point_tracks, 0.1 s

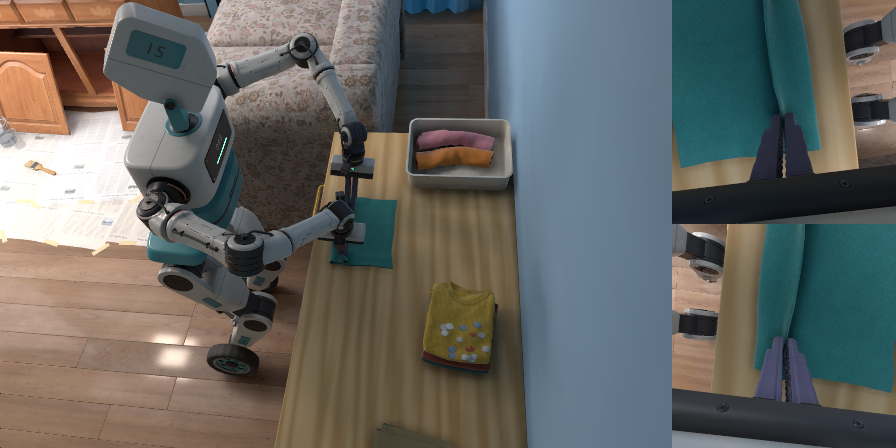R 21 78 1781, 4 40 92, 99 10 -9, 5. L 46 -66 1886, -3 75 66, -99 -11 9, 5. Base. Camera 1493, -11 -60 -79
0: (340.7, 233.8, 1.671)
1: (337.9, 248.5, 1.782)
2: (346.2, 249.4, 1.780)
10: (351.3, 171.5, 1.807)
11: (345.8, 201.7, 1.887)
12: (353.5, 202.6, 1.885)
base: (0.000, 0.000, 0.000)

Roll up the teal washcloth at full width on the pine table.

0: (341.9, 233.9, 1.671)
1: (337.0, 248.4, 1.783)
2: (350.9, 249.8, 1.779)
10: (351.9, 171.3, 1.806)
11: (344.8, 201.5, 1.887)
12: (357.5, 202.8, 1.882)
